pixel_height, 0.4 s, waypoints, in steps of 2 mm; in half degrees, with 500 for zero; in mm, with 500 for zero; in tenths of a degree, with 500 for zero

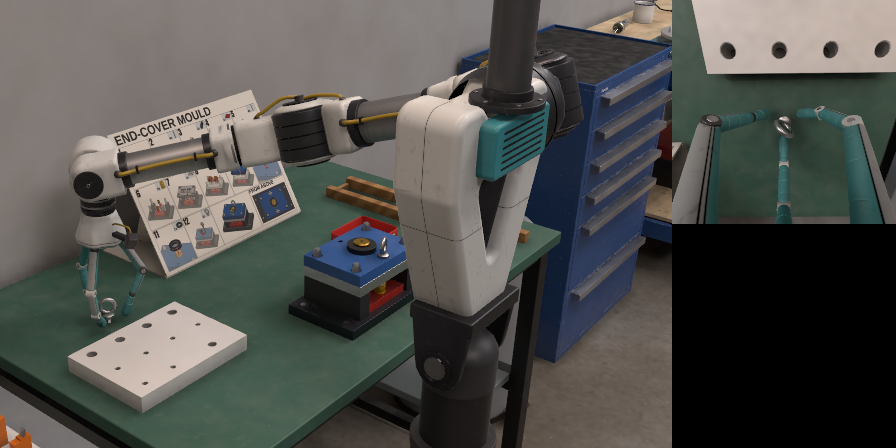R -389 865 1463, 0 100 0, -93 0 -37, 45, tips 0 -29 200, 25 14 200, -25 14 199. Base. Camera 1735, 1 42 91, 100 -3 0

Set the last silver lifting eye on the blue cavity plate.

R107312435500500500487t500508500i493496500m506497500 B500500500
